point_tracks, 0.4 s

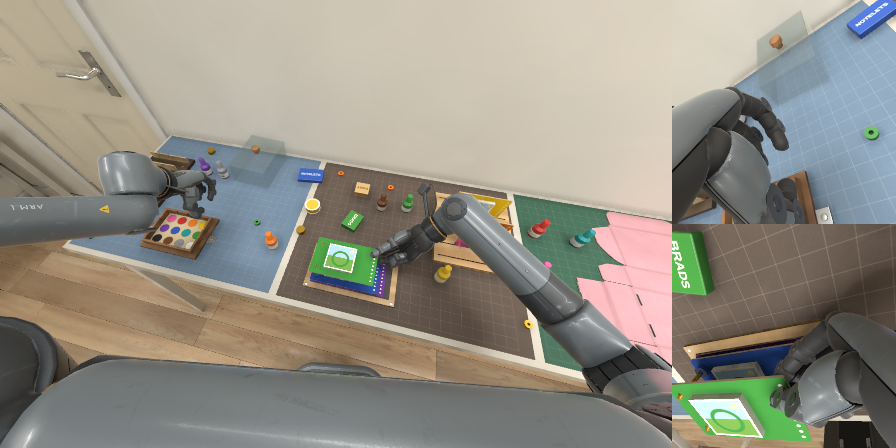R 99 77 634, -94 34 -6, 12 50 86, 0, tips 16 43 123, 24 56 124, 6 55 124, -13 42 57. L -332 -46 644, -1 61 80, -2 80 -61, 15, tips 17 -24 108, 26 -68 109, 6 -44 75, -13 -40 66. Base. Head 4 56. Camera 641, 0 -56 -83
0: (418.6, 237.1, 0.642)
1: (374.7, 252.0, 0.625)
2: (374.6, 255.1, 0.642)
3: (0.016, 0.043, 0.123)
4: (0.024, 0.056, 0.124)
5: (0.006, 0.055, 0.124)
6: (-0.013, 0.042, 0.057)
10: (182.3, 168.2, 0.549)
11: (202.2, 210.1, 0.634)
12: (206.8, 199.8, 0.655)
13: (0.017, -0.024, 0.108)
14: (0.026, -0.068, 0.109)
15: (0.006, -0.044, 0.075)
16: (-0.013, -0.040, 0.066)
base: (0.000, 0.000, 0.000)
head: (0.068, 0.977)

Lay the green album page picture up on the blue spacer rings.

0: (417.1, 236.6, 0.643)
1: (373.2, 253.0, 0.633)
2: (373.8, 256.3, 0.650)
3: (0.017, 0.051, 0.120)
4: (0.024, 0.051, 0.122)
5: (0.006, 0.051, 0.123)
6: (-0.013, 0.041, 0.058)
